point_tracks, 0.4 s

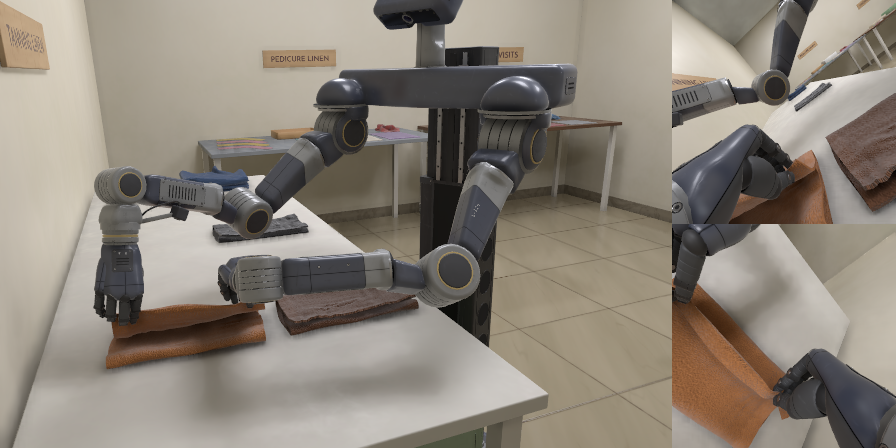R -378 166 955, -25 80 55, 33 60 -72, 0, tips 16 40 125, 22 53 127, 5 51 126, -12 47 122, -28 49 109. L -169 144 1018, -15 69 71, 32 71 -63, 0, tips 15 -38 125, 21 -53 126, 3 -53 127, -13 -48 122, -27 -49 109. Base. Camera 1301, -3 -96 -28
0: (130.1, 264.5, 0.889)
1: (127.7, 310.0, 0.963)
2: (128.2, 318.0, 0.948)
3: (0.016, 0.040, 0.125)
4: (0.022, 0.053, 0.127)
5: (0.005, 0.051, 0.126)
6: (-0.012, 0.047, 0.122)
7: (-0.028, 0.049, 0.109)
10: (250.8, 257.3, 0.934)
11: (249.5, 301.2, 1.012)
12: (247.3, 292.9, 1.025)
13: (0.015, -0.038, 0.125)
14: (0.021, -0.053, 0.126)
15: (0.003, -0.053, 0.127)
16: (-0.013, -0.048, 0.122)
17: (-0.027, -0.049, 0.109)
base: (0.000, 0.000, 0.000)

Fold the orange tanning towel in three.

0: (132.3, 288.9, 0.881)
1: (128.9, 329.2, 0.960)
2: (129.6, 338.0, 0.946)
3: (0.021, 0.084, 0.099)
4: (0.018, 0.025, 0.112)
5: (0.005, 0.037, 0.118)
6: (-0.012, 0.048, 0.122)
10: (254.0, 282.2, 0.925)
11: (250.8, 318.9, 1.012)
12: (248.7, 309.9, 1.023)
13: (0.021, -0.080, 0.100)
14: (0.019, -0.027, 0.114)
15: (0.005, -0.036, 0.119)
16: (-0.013, -0.047, 0.122)
